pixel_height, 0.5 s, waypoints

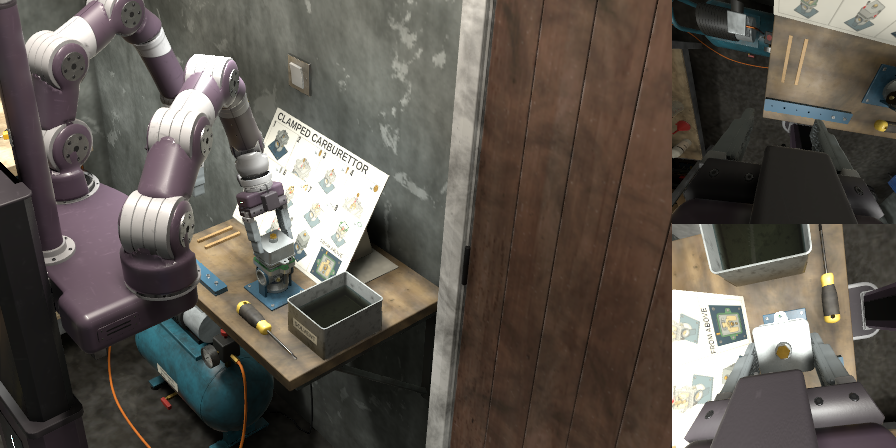R -135 1118 1626, 22 94 -26, -77 1 -64, 68. L -339 1076 1801, 0 100 0, 63 0 -78, 78. Base. Camera 1255, 0 55 83, 100 0 0

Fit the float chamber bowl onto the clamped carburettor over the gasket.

R272242130500500500490 L187182179 B500500500
